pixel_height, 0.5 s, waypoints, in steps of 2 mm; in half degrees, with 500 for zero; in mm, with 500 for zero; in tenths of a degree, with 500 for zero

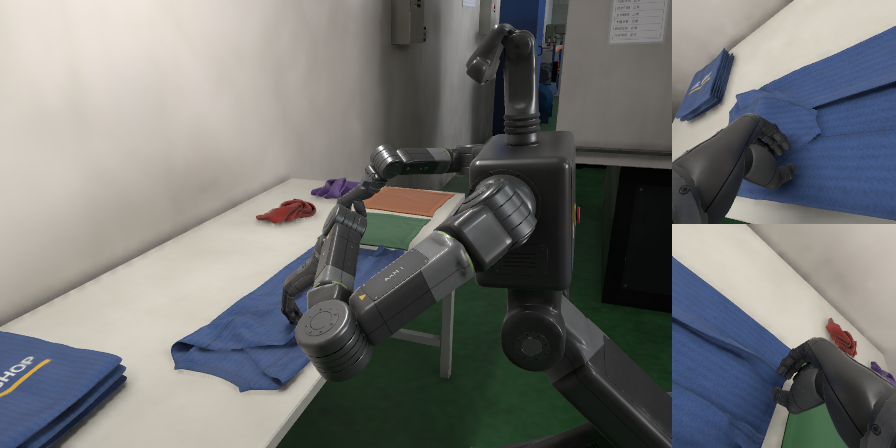R 28 534 1459, 3 100 -2, -91 4 41, 20, tips 15 29 124, 21 64 126, 4 64 125, -13 65 122, -27 66 109. L -76 575 1054, 11 99 0, 99 -11 -2, 20, tips 15 -29 124, 21 -64 125, 4 -64 125, -12 -65 122, -28 -67 109. Base. Camera 1405, -1 33 94, 100 3 0

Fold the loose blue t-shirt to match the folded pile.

R351229436500500500499t500500500i500501500m500500500r500500500l500500500 L313301430499502502501t500500500i500499500m501500500l500500500 B501500500
